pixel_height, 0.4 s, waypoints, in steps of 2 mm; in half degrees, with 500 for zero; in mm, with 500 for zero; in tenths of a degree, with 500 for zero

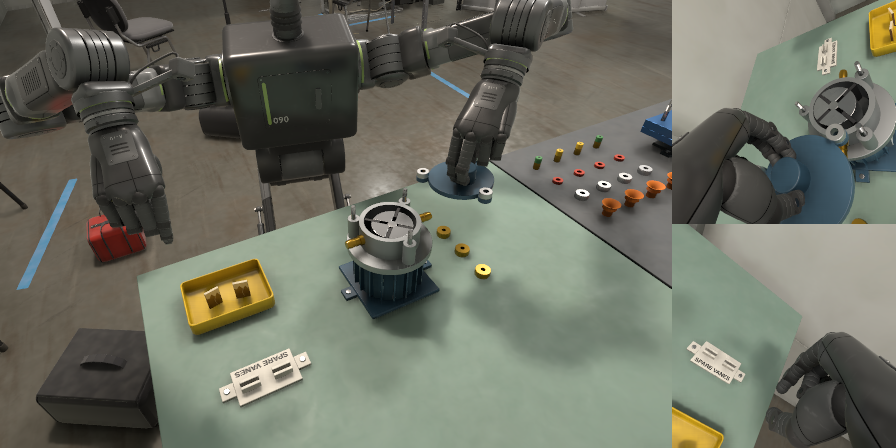R -247 368 436, 0 100 0, 42 0 -91, 7, tips 15 31 124, 15 63 125, 6 44 74, -10 40 66, -22 39 60. L 188 394 586, 0 100 0, 54 0 84, 28, tips 15 -25 124, 24 -68 126, 6 -68 125, -10 -43 56, -22 -42 51. Base. Camera 1417, -3 65 76, 100 5 0

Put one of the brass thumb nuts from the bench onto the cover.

R163228524500500500501t499500500i500500499m500499499r500500500l500500500 L402183511500500500485t502476493i498513496m500510496r500500500l500500500 B500500500
